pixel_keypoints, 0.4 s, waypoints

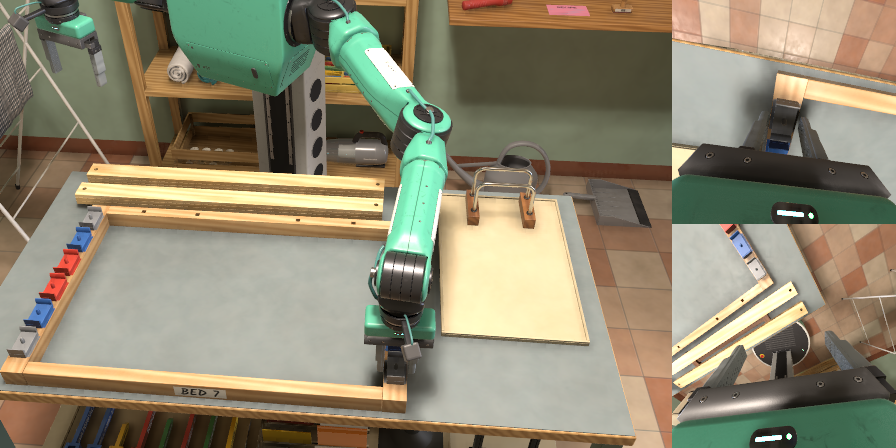R -524 -307 1420, 0 76 66, -89 -30 35, 110. L 102 238 1187, 0 76 65, -100 -5 6, 42. Base. Camera 1012, 0 -76 -65

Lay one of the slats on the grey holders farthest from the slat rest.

R228190500268284500220263500 L543580505523649508558659502 B500500500
